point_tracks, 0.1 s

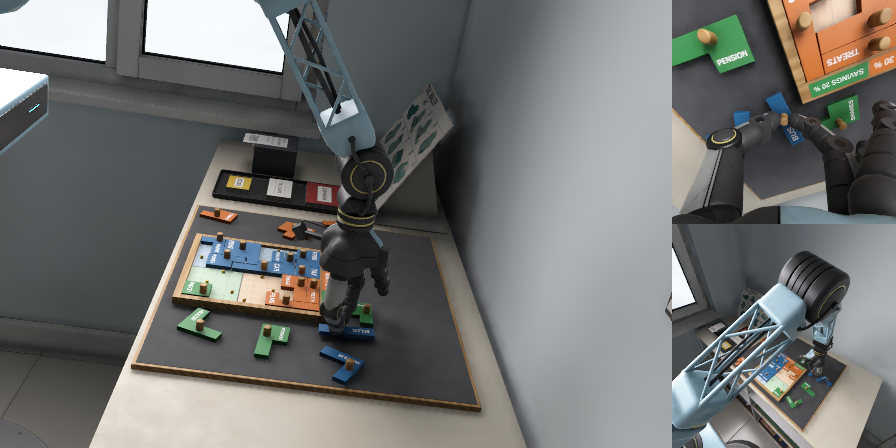R 9 157 1316, -12 89 45, 41 -37 83, 9, tips 0 -17 176, 30 116 164, 0 15 178, -30 117 163. Base. Camera 706, 15 -91 -39
0: (349.3, 254.4, 1.262)
1: (336.7, 320.1, 1.304)
2: (343.6, 312.2, 1.328)
3: (0.000, -0.017, 0.176)
4: (0.030, 0.116, 0.164)
5: (0.000, 0.015, 0.178)
6: (-0.030, 0.117, 0.163)
base: (0.000, 0.000, 0.000)

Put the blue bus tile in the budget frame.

0: (349.8, 242.5, 1.256)
1: (338.1, 307.7, 1.301)
2: (342.7, 302.2, 1.318)
3: (0.000, -0.013, 0.174)
4: (0.030, 0.108, 0.169)
5: (0.000, 0.009, 0.176)
6: (-0.030, 0.110, 0.168)
